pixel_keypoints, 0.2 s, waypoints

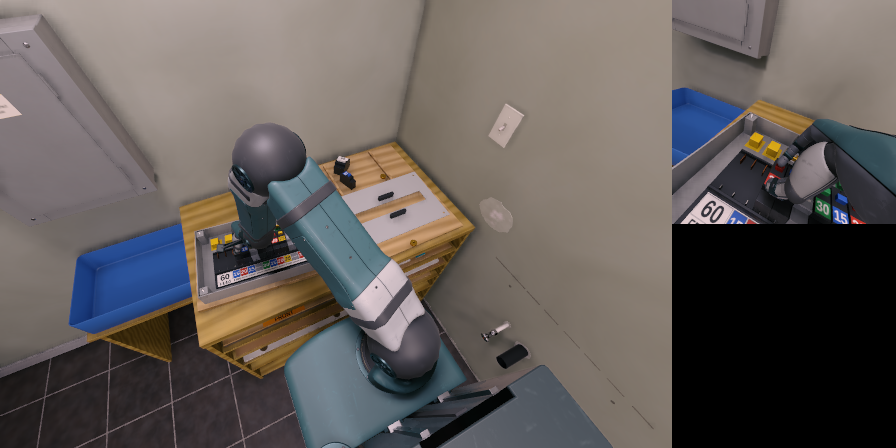R -328 73 880, -39 64 66, -33 -76 55, 11, tips 15 29 125, 15 65 126, 7 44 74. Base. Head -24 54. Camera 870, 0 -59 -81

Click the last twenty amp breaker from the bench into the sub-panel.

R405496500400535503399528497t500505500i501494500m500500500 B500500500 E500500
